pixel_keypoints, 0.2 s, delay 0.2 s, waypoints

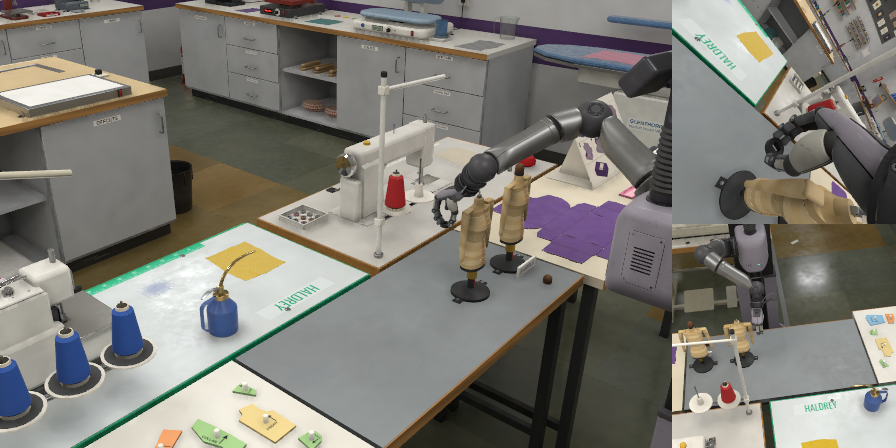R 283 -6 1838, 2 90 45, -63 -33 70, 20, tips 12 22 104, 20 54 105, 5 55 105, -8 36 47. Base. Camera 1795, 0 -90 -43

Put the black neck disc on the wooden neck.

R636380504636446507627443499t501512496i499494498m500495498r500499501 B500500499
